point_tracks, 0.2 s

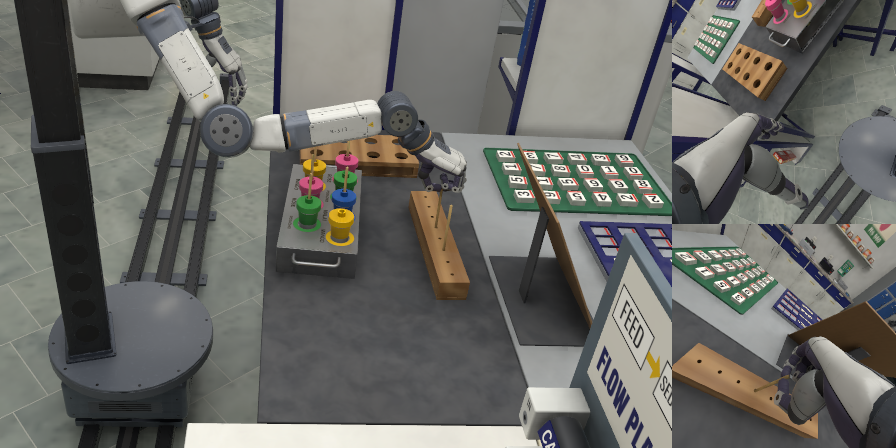R 221 -63 1554, 1 82 57, 100 -4 4, 0, tips 18 37 105, 19 52 107, 7 44 72, -10 40 64, -21 39 58. L -303 -336 1890, -34 71 61, -89 -46 3, 96, tips 15 12 123, 21 -106 124, 4 -106 125, -13 -107 122, -28 -104 102. Base. Camera 953, 7 -82 -57
0: (446.3, 141.6, 1.485)
1: (437.2, 192.9, 1.554)
2: (446.8, 192.5, 1.554)
3: (0.018, 0.037, 0.105)
4: (0.019, 0.052, 0.107)
5: (0.007, 0.044, 0.072)
6: (-0.010, 0.040, 0.064)
7: (-0.021, 0.039, 0.058)
10: (226.6, 48.6, 1.817)
11: (194.0, 78.9, 1.892)
12: (234.8, 99.7, 1.889)
13: (0.015, 0.012, 0.123)
14: (0.021, -0.106, 0.124)
15: (0.004, -0.106, 0.125)
16: (-0.013, -0.107, 0.122)
17: (-0.028, -0.104, 0.102)
base: (0.000, 0.000, 0.000)

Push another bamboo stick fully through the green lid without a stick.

0: (446.4, 141.2, 1.485)
1: (437.3, 192.5, 1.553)
2: (446.9, 192.1, 1.554)
3: (0.022, 0.065, 0.083)
4: (0.025, 0.026, 0.084)
5: (0.007, 0.044, 0.069)
6: (-0.010, 0.040, 0.061)
7: (-0.020, 0.039, 0.055)
10: (226.5, 48.6, 1.817)
11: (194.0, 78.9, 1.892)
12: (234.8, 99.7, 1.889)
